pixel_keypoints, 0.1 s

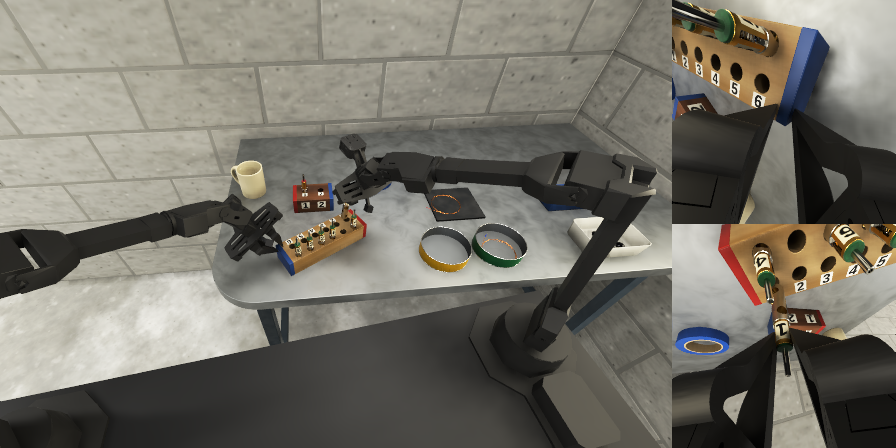R 32 -69 796, -36 21 91, -82 38 -42, 13. L -150 55 784, 42 39 82, -70 71 2, 16. Camera 658, 0 -70 -72

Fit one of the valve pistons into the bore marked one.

R533436501515457499508463503 L409504500436536500444525500
